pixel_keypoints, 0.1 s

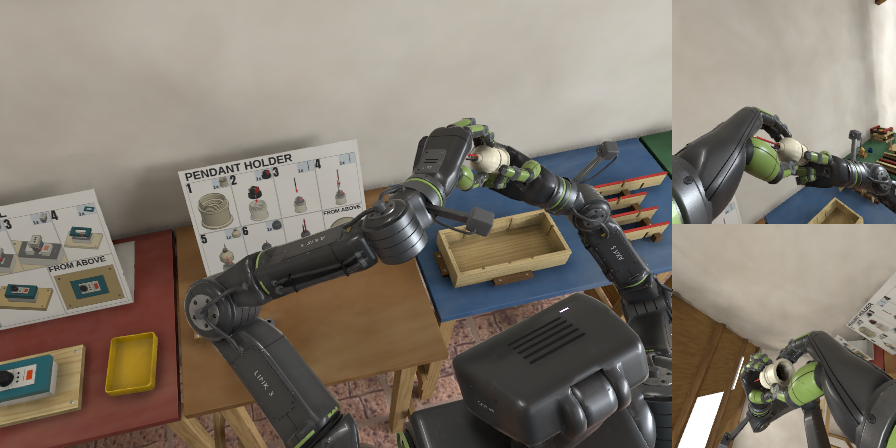R 242 -96 809, -67 3 -75, -61 -59 53, 29, tips 15 24 124, 24 68 125, 6 67 125, -10 40 60, -21 40 54. L 216 -97 777, 66 -2 75, -4 100 6, 32, tips 15 -22 125, 24 -69 125, 5 -69 125, -10 -43 55, -22 -42 51. Base. Camera 1137, -4 -60 -80

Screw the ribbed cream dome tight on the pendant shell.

R685411500663413504646398496t502520495i498489497m500491496r500500499l500500498 L603391500643419500645382500t503471492i498516496m501513495r500500500l500500500 B500500500
